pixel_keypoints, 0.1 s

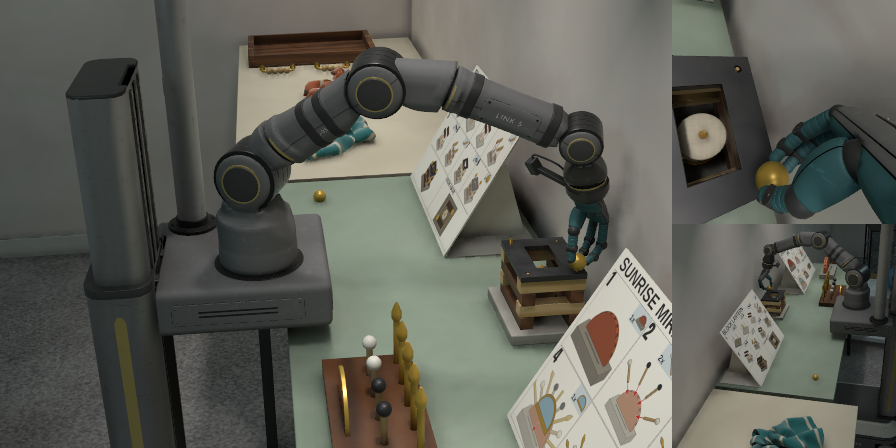R 389 52 1521, -25 95 21, 76 5 65, 20, tips 10 22 104, 18 54 105, 3 55 105. Base. Camera 836, -3 -91 -42

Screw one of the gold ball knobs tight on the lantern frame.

R771448487733544507747550493t506521493i498488496m500494498 B500500500
